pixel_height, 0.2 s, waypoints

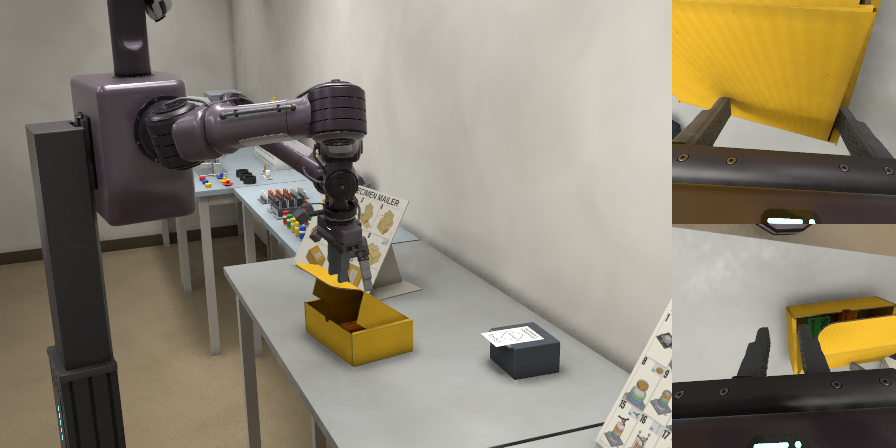R -17 564 1648, -6 99 15, -49 -16 86, 29. L 26 700 1928, 16 94 -30, -43 34 84, 108. Base. Camera 813, -1 27 96, 100 4 0

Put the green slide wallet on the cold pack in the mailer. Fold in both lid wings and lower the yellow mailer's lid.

R331266248477500521500 L356288107499501499501 B500500500
